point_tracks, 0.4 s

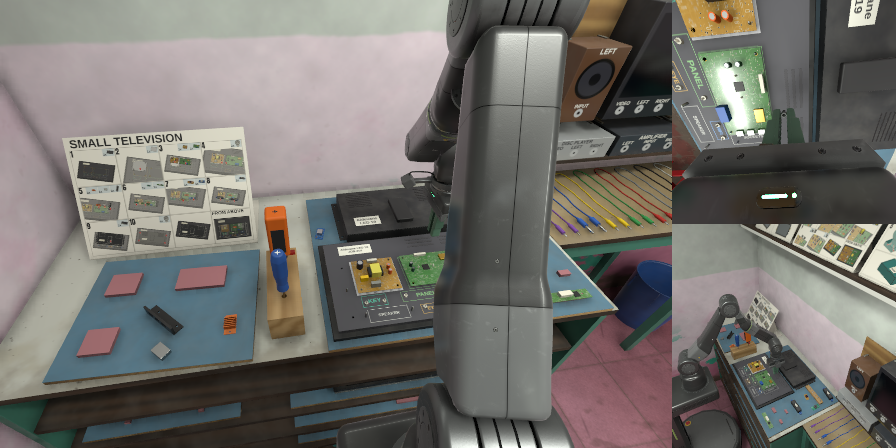R 239 12 817, 0 75 66, -15 -65 74, 8. Base. Camera 637, 0 -75 -66
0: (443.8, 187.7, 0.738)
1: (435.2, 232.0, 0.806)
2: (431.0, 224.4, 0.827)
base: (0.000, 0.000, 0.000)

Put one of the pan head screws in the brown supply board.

0: (422.6, 209.8, 0.679)
1: (414.7, 254.3, 0.750)
2: (411.8, 247.9, 0.765)
